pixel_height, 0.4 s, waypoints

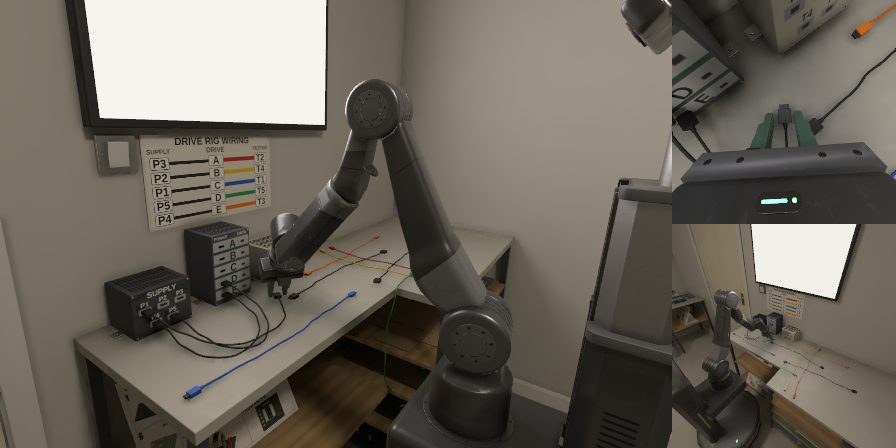R -152 436 953, -19 87 46, 92 0 39, 29. Base. Camera 459, 0 25 97, 100 -2 0

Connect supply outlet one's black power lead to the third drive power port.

R277292015500500500500 B500500500
